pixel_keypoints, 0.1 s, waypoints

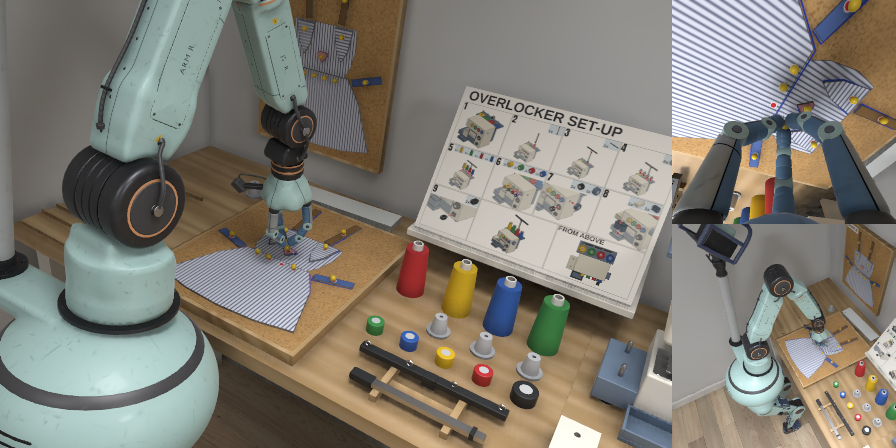R -100 29 1175, -7 82 57, 54 -45 72, 4, tips 0 -9 146, 10 5 147, -10 5 147. Base. Camera 668, 9 -87 -49

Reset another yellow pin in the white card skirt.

R446446491441528493447521490t500508496i485495492m515495492 B500500500
